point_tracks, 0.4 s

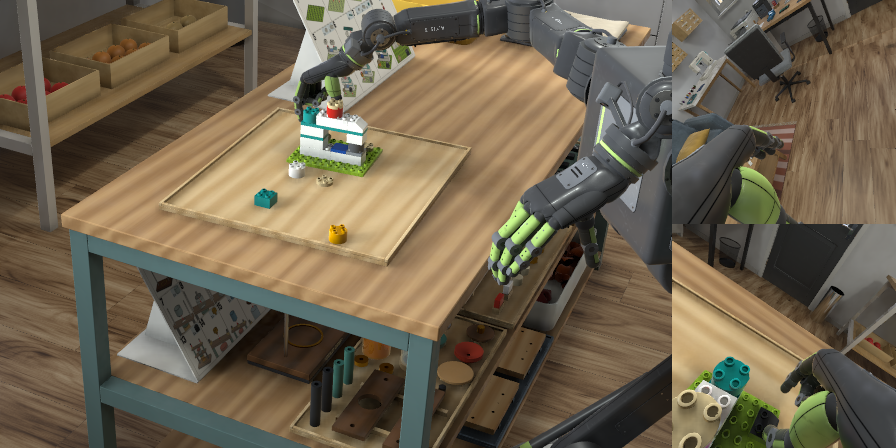R -42 -216 2132, -12 94 33, -94 -21 26, 26, tips 15 19 124, 15 75 125, 6 44 74, -10 41 64, -21 39 59. L 243 44 1215, -5 87 49, 98 -5 19, 96, tips 15 12 123, 21 -106 124, 4 -106 125, -13 -107 122, -28 -104 102. Base. Camera 912, 4 -87 -49
0: (320.8, 58.4, 2.093)
1: (324.7, 118.9, 2.126)
2: (303.6, 114.8, 2.138)
3: (0.015, 0.019, 0.124)
4: (0.015, 0.075, 0.125)
5: (0.006, 0.044, 0.074)
6: (-0.010, 0.041, 0.064)
7: (-0.021, 0.039, 0.059)
10: (560.1, 167.6, 1.157)
11: (591.3, 257.6, 1.226)
12: (496.9, 263.7, 1.204)
13: (0.015, 0.012, 0.123)
14: (0.021, -0.106, 0.124)
15: (0.004, -0.106, 0.125)
16: (-0.013, -0.107, 0.122)
17: (-0.028, -0.104, 0.102)
base: (0.000, 0.000, 0.000)

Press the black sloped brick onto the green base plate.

0: (315.4, 67.2, 2.107)
1: (319.5, 127.1, 2.140)
2: (298.4, 123.0, 2.152)
5: (0.006, 0.044, 0.073)
6: (-0.010, 0.040, 0.066)
7: (-0.021, 0.040, 0.059)
10: (559.2, 167.8, 1.157)
11: (590.5, 257.7, 1.226)
12: (496.1, 263.9, 1.204)
